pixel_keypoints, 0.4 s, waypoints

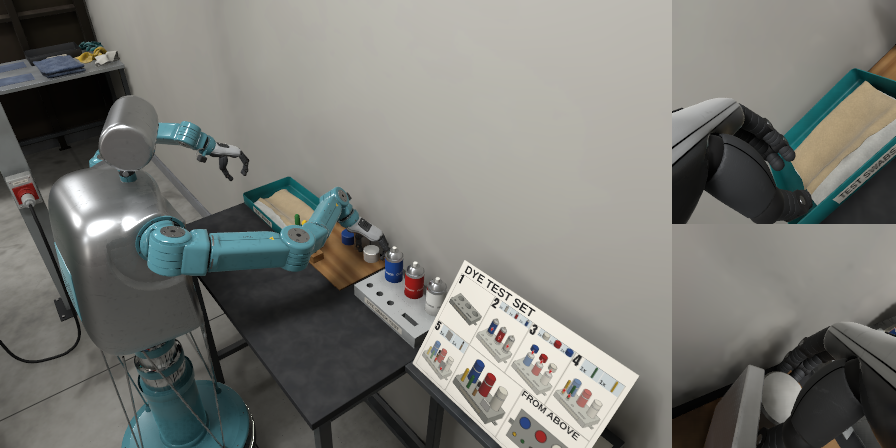R 115 88 1622, 10 74 66, 90 21 -37, 62, tips 15 8 124, 22 85 126, 4 86 126. L -339 -170 1744, 16 76 62, -84 44 -32, 33, tips 15 -23 124, 21 -71 125, 4 -71 125. Base. Camera 1038, -4 -82 -57

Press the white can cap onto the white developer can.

R533498500524536499546544501t500505500i500496500m500495500 L391380500393431499409419501t500500500i500500500m500500500 B500500500
